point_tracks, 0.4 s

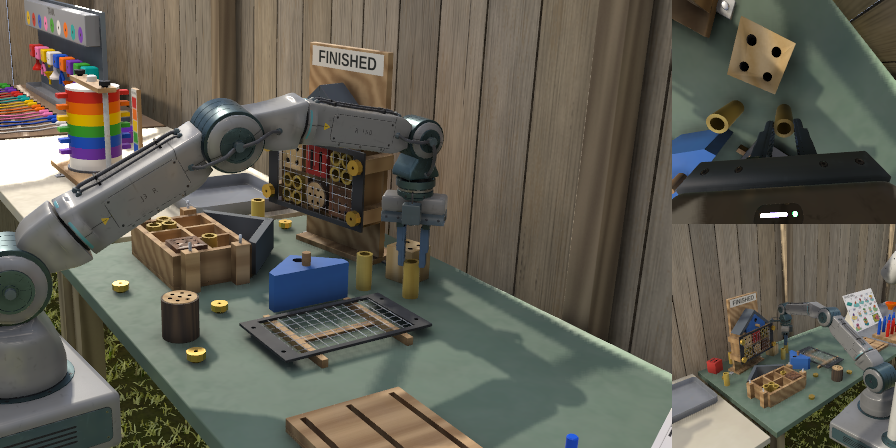R 137 63 1558, -2 96 29, 97 9 -21, 27. Base. Camera 597, 3 -95 -30
0: (414.1, 193.9, 1.522)
1: (398.2, 256.9, 1.563)
2: (424.0, 259.3, 1.553)
base: (0.000, 0.000, 0.000)

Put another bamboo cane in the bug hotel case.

0: (406.8, 167.8, 1.503)
1: (391.8, 232.2, 1.544)
2: (415.5, 234.5, 1.534)
